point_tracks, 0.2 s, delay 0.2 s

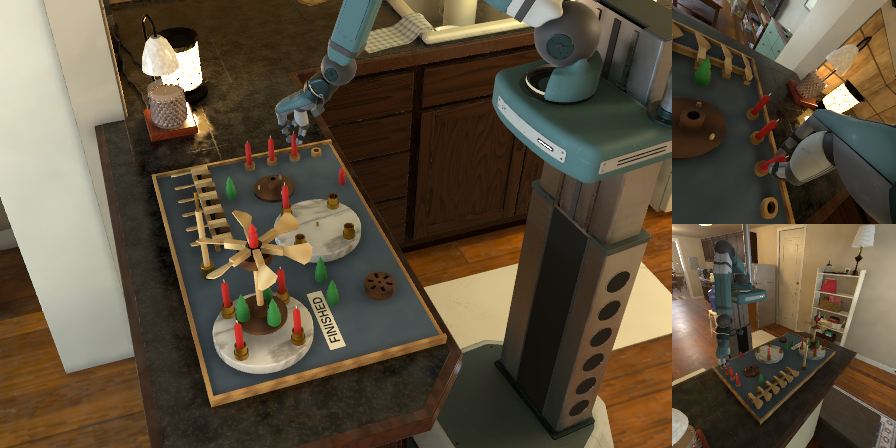R -100 -201 1822, 1 76 65, -89 -28 35, 3, tips 15 33 125, 16 58 126, 7 43 74. Base. Camera 2008, -1 -76 -65
0: (290.0, 93.0, 1.744)
1: (296.8, 138.5, 1.818)
2: (288.4, 136.2, 1.826)
3: (0.015, 0.033, 0.125)
4: (0.016, 0.058, 0.126)
5: (0.007, 0.043, 0.074)
base: (0.000, 0.000, 0.000)

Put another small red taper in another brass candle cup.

0: (289.9, 91.3, 1.741)
1: (296.3, 136.8, 1.816)
2: (288.8, 134.8, 1.823)
3: (0.017, 0.051, 0.118)
4: (0.019, 0.041, 0.119)
5: (0.007, 0.044, 0.070)
